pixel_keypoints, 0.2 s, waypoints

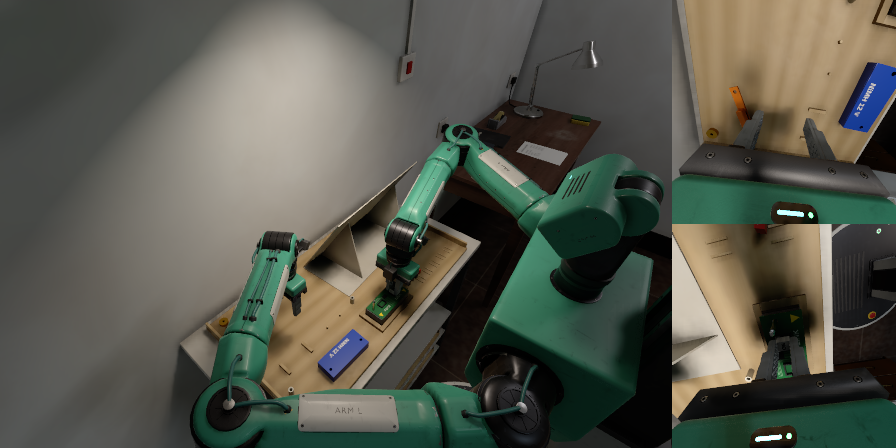R 167 186 1013, 0 76 65, 74 44 -51, 17. L -127 210 917, 0 76 65, 75 43 -50, 57. Camera 882, -1 -76 -65

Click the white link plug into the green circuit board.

R561553501554593497559599505 L447572500461629500442605500
